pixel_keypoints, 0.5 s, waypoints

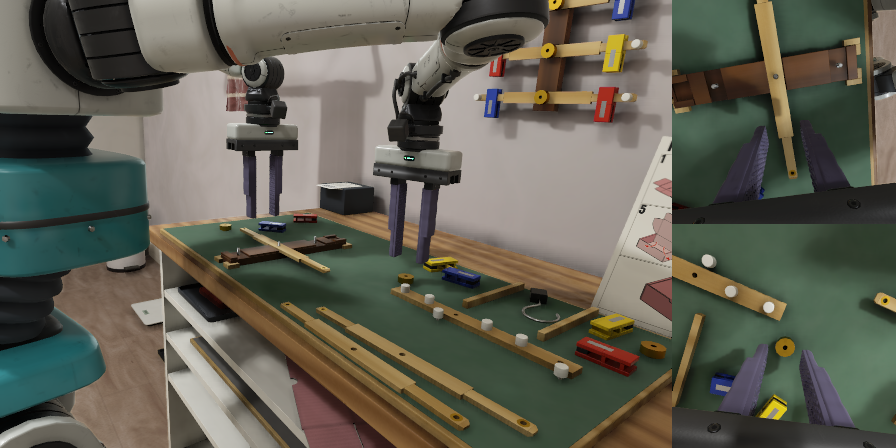R 118 45 751, -4 97 24, -78 -18 60, 38. L -144 -27 914, -4 97 24, -81 11 -58, 38. Base. Camera 279, 4 -97 -23

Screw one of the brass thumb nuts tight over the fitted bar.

R578430500588546500556534500 L381358648369439651395438636 B500500500
